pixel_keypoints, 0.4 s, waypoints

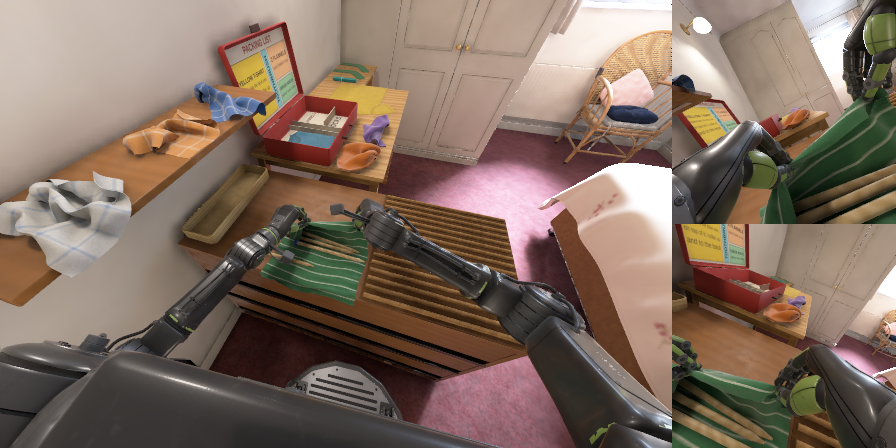R 61 -3 665, -27 39 88, 30 -83 46, 0, tips 15 45 122, 22 56 125, 4 54 124, -13 52 122, -28 53 110. L -96 -10 727, 44 7 89, -23 97 4, 0, tips 13 -40 125, 21 -49 125, 4 -49 126, -13 -47 122, -28 -49 109. Base. Head 12 50. Camera 1314, 0 -64 -77

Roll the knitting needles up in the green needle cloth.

R536469500t502512494i499489496m501499499r500500500l500500500 L445473486468490487469481490t504476491i499512496m501508496r500500500l500500500 B500500500 E499500
